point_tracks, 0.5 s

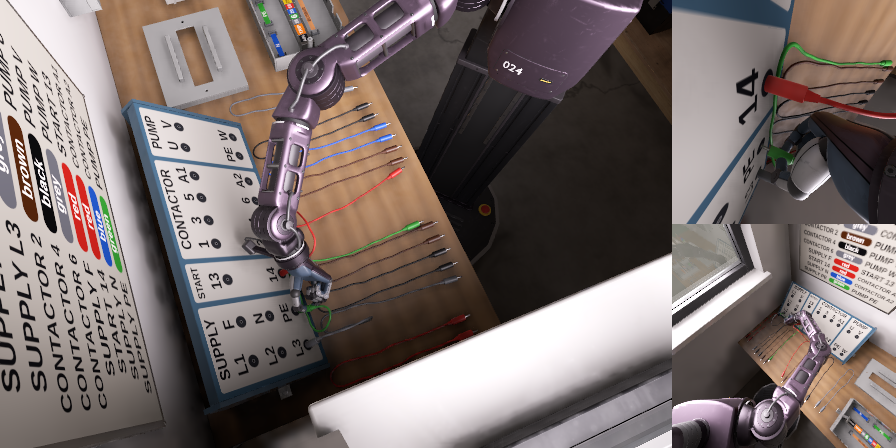R -54 172 875, 0 100 2, 65 -2 76, 1, tips 14 29 90, 15 47 92, 6 38 53, -8 37 47, -19 35 43. Base. Camera 958, 4 -34 -94
0: (306.7, 249.9, 0.873)
1: (303.3, 312.7, 0.867)
2: (310.8, 310.9, 0.883)
3: (0.014, 0.029, 0.090)
4: (0.015, 0.047, 0.092)
5: (0.006, 0.038, 0.053)
6: (-0.008, 0.037, 0.047)
7: (-0.019, 0.035, 0.043)
base: (0.000, 0.000, 0.000)

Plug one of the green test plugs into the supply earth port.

0: (301.8, 250.6, 0.875)
1: (295.9, 312.8, 0.872)
2: (303.1, 311.2, 0.888)
3: (0.021, 0.056, 0.069)
4: (0.021, 0.024, 0.072)
5: (0.006, 0.038, 0.052)
6: (-0.009, 0.037, 0.046)
7: (-0.018, 0.036, 0.042)
base: (0.000, 0.000, -0.001)
